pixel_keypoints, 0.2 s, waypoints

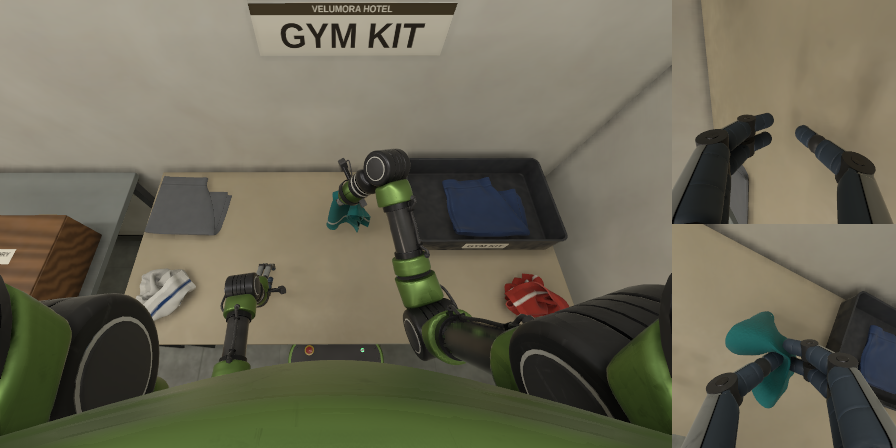R 50 -82 823, 2 1 100, 87 -50 -1, 0, tips 0 -8 143, 12 7 145, -12 9 146. L -227 173 979, 7 -28 96, 0 96 28, 24, tips 0 21 145, 12 -20 146, -12 -20 146. Base. Head 0 64. Camera 1028, 0 -44 -90

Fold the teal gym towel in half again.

R510451493505467493512464494t500528482i500480489m500477488 L422600500434580498433567501t500500500i500500500m500500500 B500500500
